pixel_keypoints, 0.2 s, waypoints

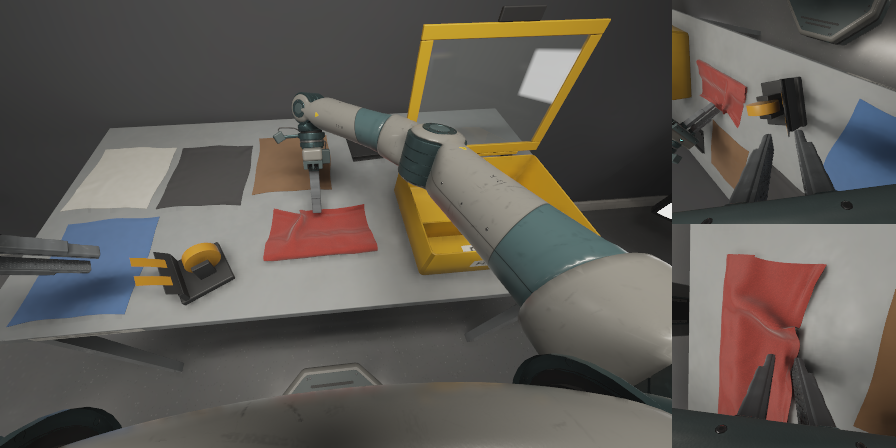R -55 -50 747, 5 93 37, -6 -37 93, 24. L -458 65 476, 51 18 84, -66 71 25, 29. Base. Head -6 54. Camera 1459, 0 -58 -81

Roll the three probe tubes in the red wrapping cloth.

R476397490479465485479457497 L146542502246564502257537502 B500500500 E499499
